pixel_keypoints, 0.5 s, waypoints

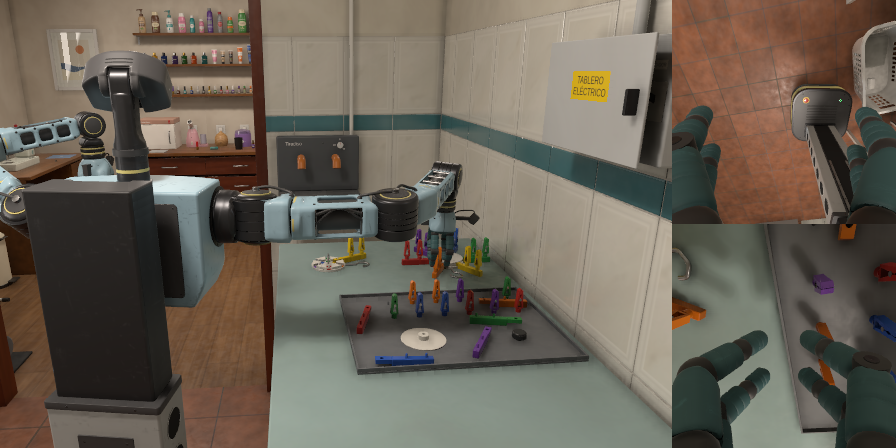R 266 89 1373, -2 94 34, -6 33 -94, 25, tips 19 -21 131, 19 21 131, -19 21 131, -19 -21 131. L -642 -48 1441, 1 96 28, 100 2 -10, 112, tips 19 66 131, 19 -66 131, -19 -66 131, -19 66 131. Base. Camera 582, -1 -96 -28

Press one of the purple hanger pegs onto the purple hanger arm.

R622494472617556471623568464t500500500i500500500m500500500r500499500 L259407500 B500500500
